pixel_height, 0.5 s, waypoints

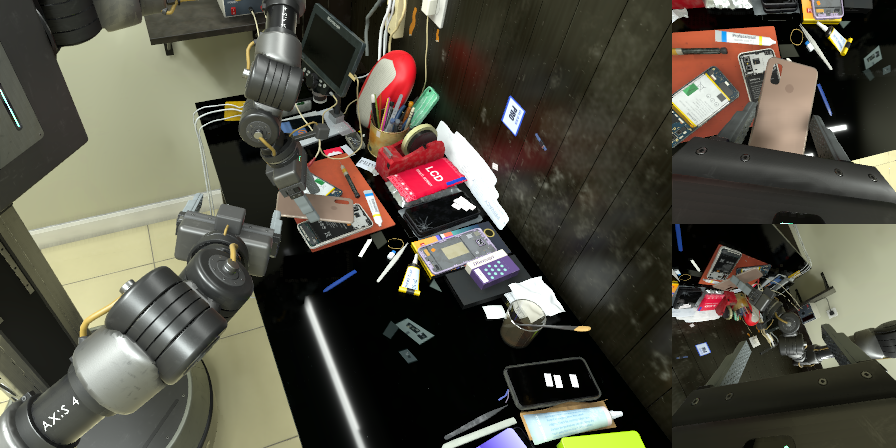R -119 548 500, -1 39 92, -98 -21 8, 100. L -18 767 732, 44 89 -8, 2 -10 -99, 75. Camera 879, 3 75 66, 100 -4 0

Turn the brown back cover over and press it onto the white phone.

R236211332500500500500 L320212064514450488497
